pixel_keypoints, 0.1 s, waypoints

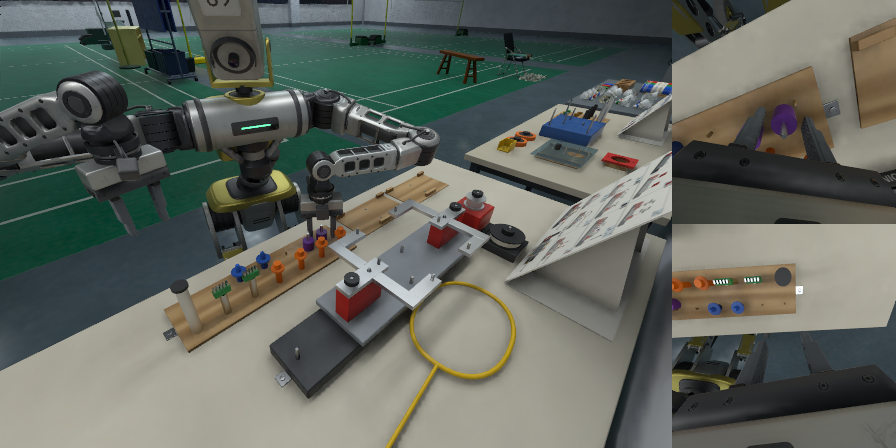R -337 -6 545, -1 81 59, -60 46 -65, 46. L -41 27 868, -1 81 58, 99 -7 12, 50. Base. Camera 559, 1 -81 -58

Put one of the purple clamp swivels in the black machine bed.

R286400500 L484459500490512497479513503 B500500500
